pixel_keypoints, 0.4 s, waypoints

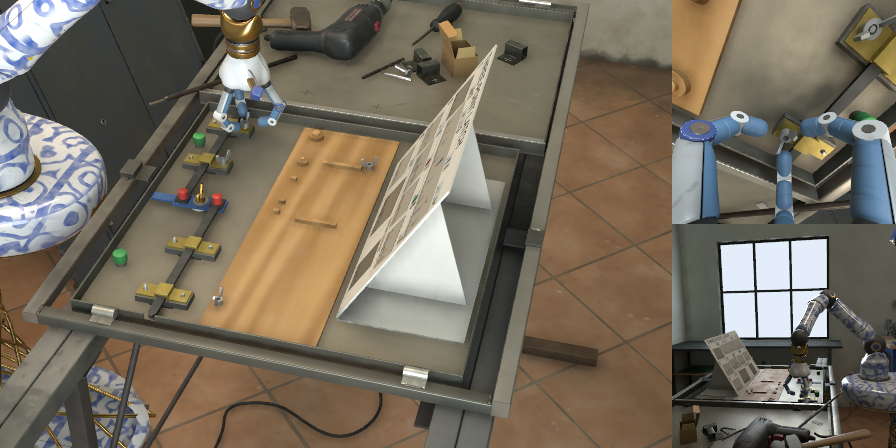R -162 -184 2046, 0 79 61, -98 -13 17, 39, tips 0 -28 132, 24 14 133, -24 14 132. Base. Camera 2024, 1 -80 -61

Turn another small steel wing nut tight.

R412258505431347505399341505t500500500i500500500m500499501 B500500500
